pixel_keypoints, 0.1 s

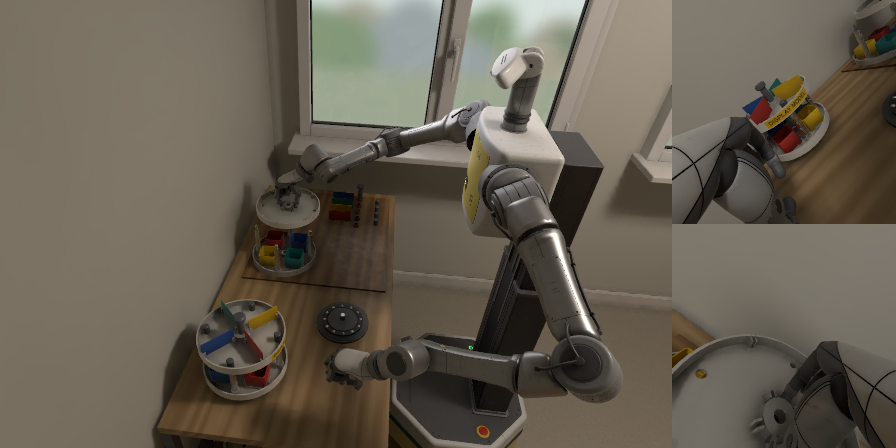R -184 -75 1693, -2 80 60, -99 -10 10, 23, tips 14 22 134, 16 73 135, 7 48 68, -11 46 60. L 14 390 1121, -22 74 64, 90 41 -17, 12, tips 16 -31 122, 18 -72 124, 7 -47 80, -11 -43 71. Base. Camera 1129, 2 -80 -59

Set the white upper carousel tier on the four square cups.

R446438474452480476444479475t502529492i504472490m500500500r500499501 L516690500509733501500726499t500501500i500500500m500499500r500500500 B500500500
